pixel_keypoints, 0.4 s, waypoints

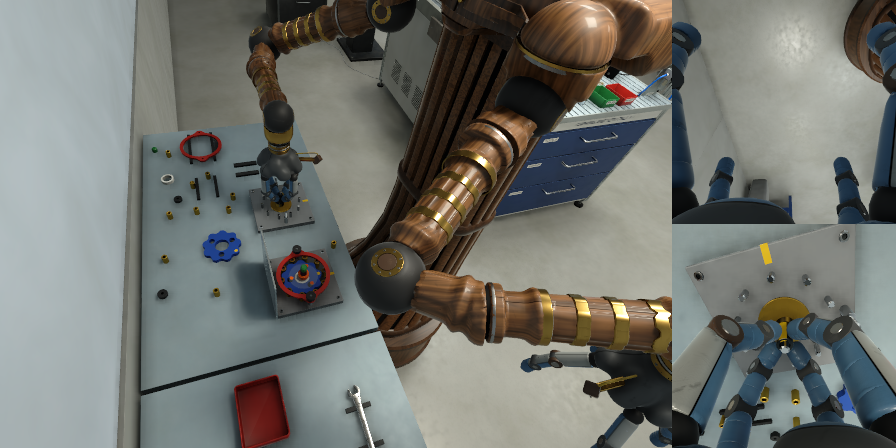R -175 -95 1166, -9 64 76, -65 54 -53, 15, tips 0 -17 179, 18 0 179, 0 18 179, -17 0 179. L 447 309 650, -9 64 76, -85 -45 28, 195, tips 0 110 179, 110 0 179, 0 -110 179, -110 0 179. Base. Camera 1763, 9 -64 -77

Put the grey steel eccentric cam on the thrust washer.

R443409499450446503438460494t500488500i511500500m500512500r487500500 L801728500692710500819818499 B500500500
